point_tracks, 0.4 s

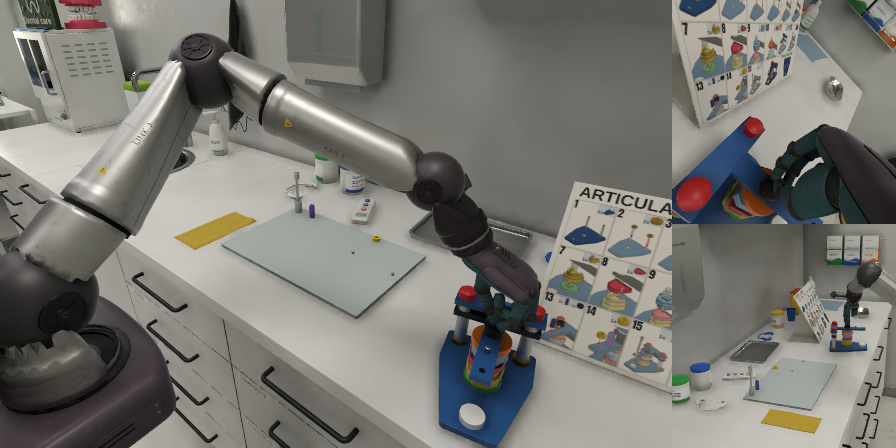R 238 139 593, 1 88 48, 93 17 -32, 0, tips 15 44 122, 23 53 123, 6 53 123, -10 41 63, -21 39 57. Base. Camera 549, -1 -88 -48
0: (513.8, 248.7, 0.535)
1: (489.8, 316.0, 0.596)
2: (504.2, 319.3, 0.589)
3: (0.015, 0.044, 0.122)
4: (0.023, 0.053, 0.123)
5: (0.006, 0.053, 0.123)
6: (-0.010, 0.041, 0.063)
7: (-0.021, 0.039, 0.057)
base: (0.000, 0.000, 0.000)

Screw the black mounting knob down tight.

0: (511.5, 250.1, 0.539)
1: (489.5, 315.4, 0.602)
2: (501.3, 322.8, 0.588)
3: (0.016, 0.049, 0.119)
4: (0.022, 0.051, 0.123)
5: (0.006, 0.051, 0.122)
6: (-0.010, 0.040, 0.059)
7: (-0.020, 0.039, 0.055)
